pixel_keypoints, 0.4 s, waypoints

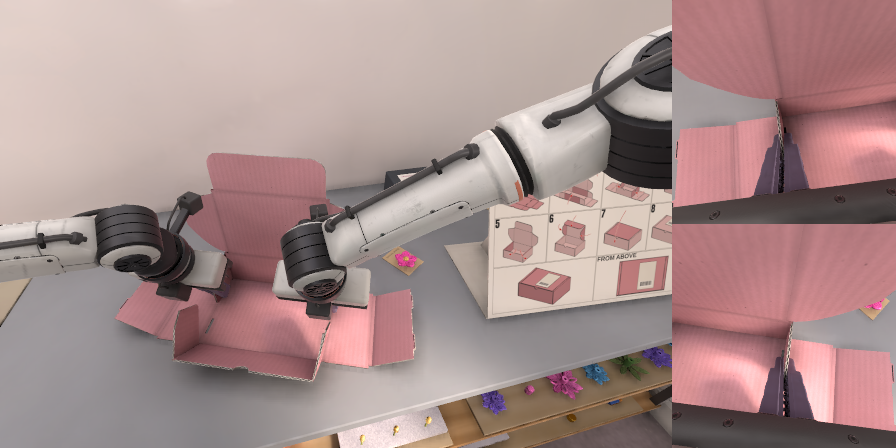R -11 146 562, 5 43 90, 99 9 -10, 3. L -219 124 585, 6 42 91, 99 9 -11, 3. Base. Camera 498, 0 -76 -65

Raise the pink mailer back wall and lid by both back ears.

R488595514488620509500622509 L355573514394603507376599510 B500500500
